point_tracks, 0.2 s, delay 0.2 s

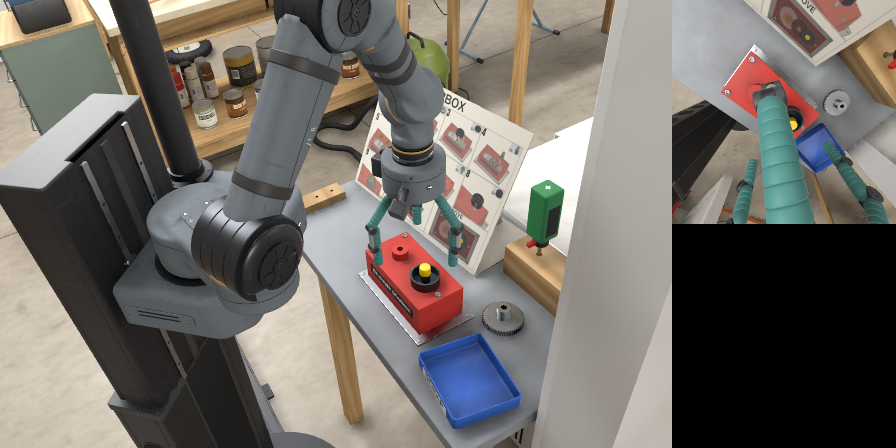R 140 45 1033, 11 76 64, 92 -32 23, 128. Base. Camera 1722, -11 -76 -64
0: (413.3, 194.2, 0.956)
1: (376.8, 262.9, 1.016)
2: (452.0, 234.8, 1.049)
base: (0.000, 0.000, 0.000)

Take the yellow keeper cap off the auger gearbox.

0: (413.3, 193.7, 0.957)
1: (377.0, 262.3, 1.017)
2: (452.1, 234.2, 1.050)
base: (0.035, -0.037, 0.109)
